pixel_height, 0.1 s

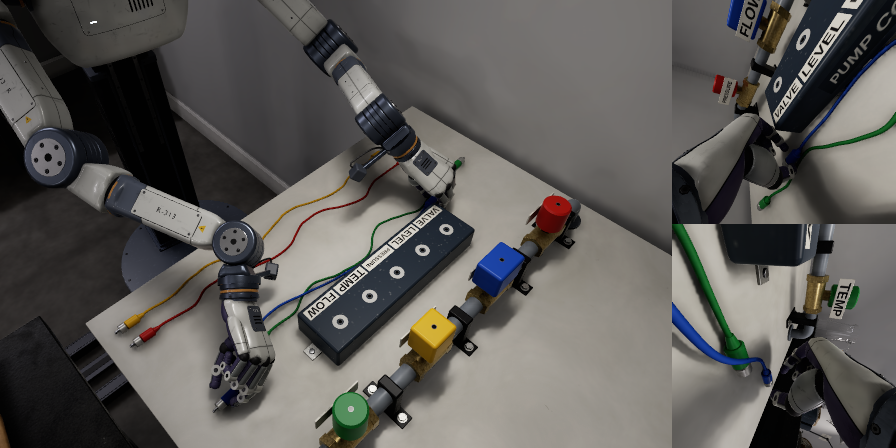R -166 773 320, -52 60 -61, 76 0 -65, 16, tips 15 25 124, 16 68 125, 6 44 75, -10 40 66, -21 39 59. L 202 787 735, 28 91 30, -73 0 68, 11, tips 15 -28 125, 15 -65 126, 6 -44 74, -10 -40 66, -21 -39 59. Base. Camera 807, 0 76 64, 100 0 0

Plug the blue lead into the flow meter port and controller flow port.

R227393020500500500499t500500500i500500500m500500500l500500500 L436198020500505500500t500500500i500500500m500500500l500500500 B500500500
